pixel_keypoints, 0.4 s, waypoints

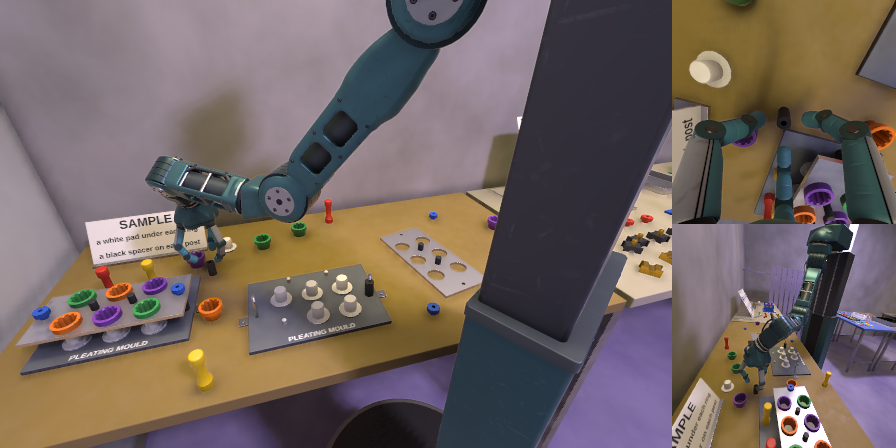R -324 74 802, 4 87 49, 3 48 -87, 49, tips 0 -33 153, 28 16 153, -28 16 152. Base. Camera 511, -3 -87 -49

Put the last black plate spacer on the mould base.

R360482502376534502367557503t500502500i498499500m501499500 B500500500
